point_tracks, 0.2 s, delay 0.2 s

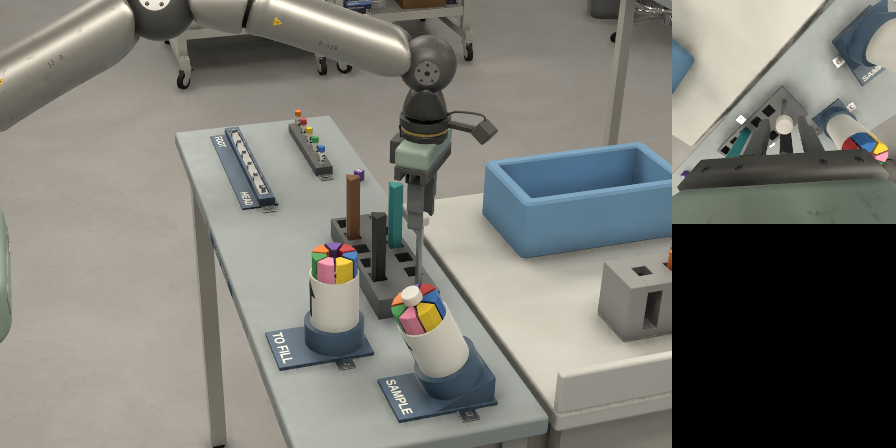R 121 -15 1514, 0 88 47, -39 43 -81, 40. Base. Camera 859, 0 -88 -47
0: (423.5, 135.0, 1.457)
1: (426.8, 203.8, 1.538)
2: (413.2, 221.7, 1.490)
base: (0.000, 0.000, 0.000)

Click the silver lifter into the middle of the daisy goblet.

0: (423.6, 135.8, 1.457)
1: (422.7, 210.4, 1.522)
2: (418.1, 216.4, 1.506)
